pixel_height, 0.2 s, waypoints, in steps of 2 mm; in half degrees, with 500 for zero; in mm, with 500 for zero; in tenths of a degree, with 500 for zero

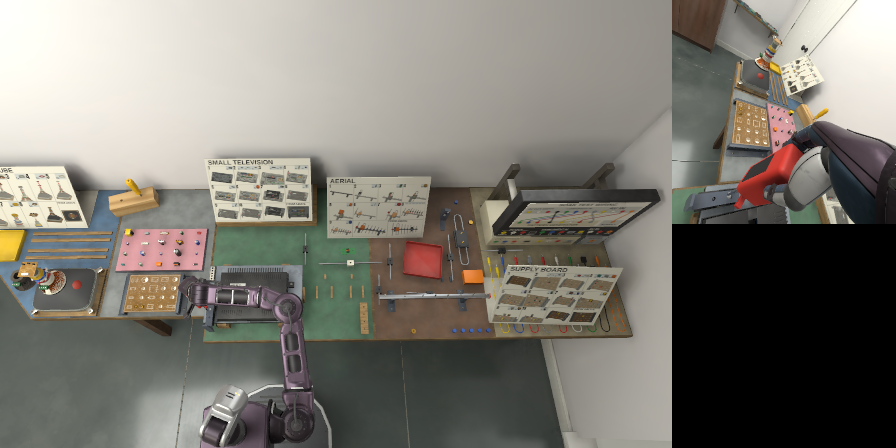R -469 1411 408, 1 100 0, -81 1 58, 36, tips 13 15 104, 18 63 106, 3 63 105, -11 63 102, -24 59 92. Base. Camera 2472, 1 90 43, 100 -1 0

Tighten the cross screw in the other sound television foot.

R192294533500497500485t503535487i500481495m500488496r500495499l500500500
